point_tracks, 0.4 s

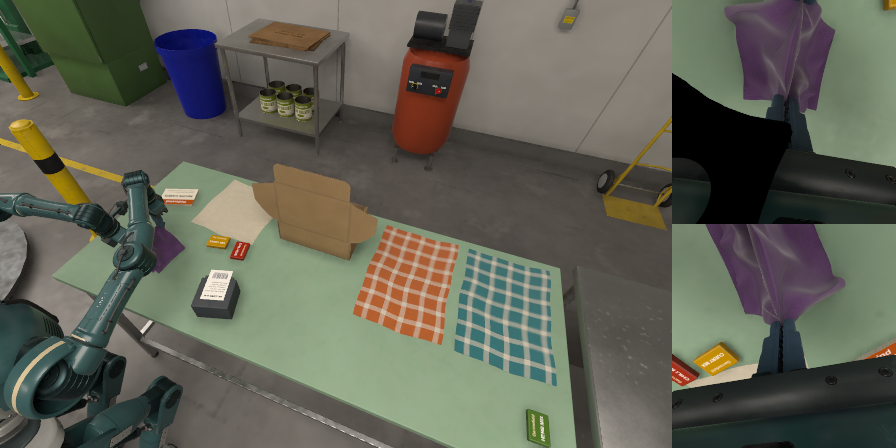R -655 -1 1235, -3 67 74, -87 -38 31, 2. L -704 71 1170, 13 45 89, 87 38 -32, 4. Base. Camera 1857, 2 -68 -74
0: (146.1, 199.3, 1.146)
1: (161.0, 223.7, 1.232)
2: (156.8, 221.5, 1.238)
10: (110.4, 228.4, 1.064)
11: (137.6, 244.4, 1.167)
12: (133.1, 241.8, 1.174)
base: (0.000, 0.000, 0.000)

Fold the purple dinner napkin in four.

0: (136.9, 191.5, 1.094)
1: (152.2, 218.4, 1.177)
2: (148.4, 215.2, 1.186)
10: (94.6, 217.6, 1.020)
11: (124.1, 237.1, 1.118)
12: (120.3, 233.4, 1.128)
